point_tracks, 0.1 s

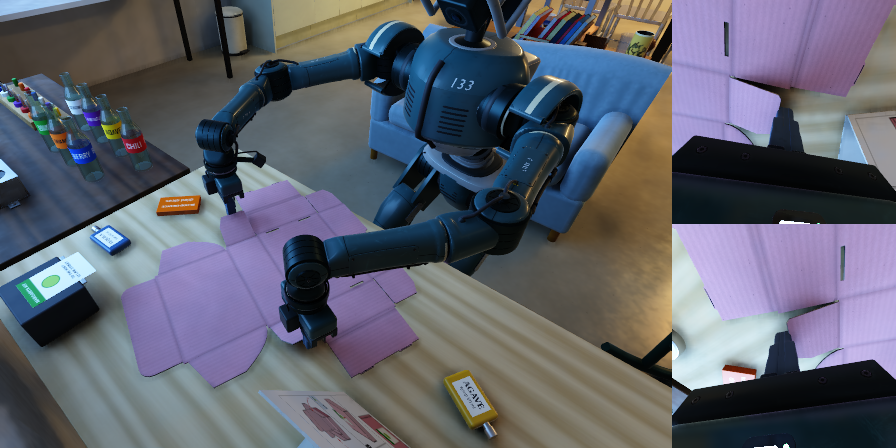R -254 -32 962, -3 72 70, 51 61 -60, 0. L -47 208 710, -1 74 67, 51 58 -63, 0. Base. Camera 671, 2 -73 -68
0: (221.5, 169.6, 0.879)
1: (228.7, 207.3, 0.968)
2: (231.6, 212.1, 0.956)
10: (306.6, 298.1, 0.629)
11: (311.6, 343.4, 0.704)
12: (306.3, 334.8, 0.716)
base: (0.000, 0.000, 0.000)

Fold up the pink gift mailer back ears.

0: (222.3, 167.0, 0.859)
1: (229.6, 205.9, 0.948)
2: (232.7, 210.8, 0.936)
10: (301.8, 285.1, 0.628)
11: (307.1, 331.6, 0.703)
12: (301.9, 323.0, 0.716)
